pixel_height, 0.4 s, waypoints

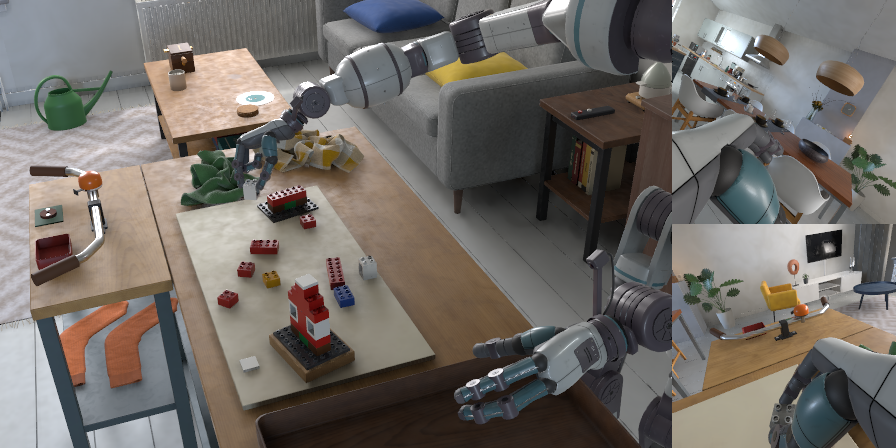R -246 920 1735, -17 76 -62, -96 2 29, 14, tips 21 34 153, 23 81 155, 9 56 79. L 161 744 824, -90 39 19, 29 22 93, 119, tips 21 14 152, 30 -130 154, 6 -130 154. Base. Camera 1030, -2 52 86, 100 4 0

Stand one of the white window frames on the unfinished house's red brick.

R257177116500534500486t501512497i502488497m500499501 L476372287500500500500t500500500
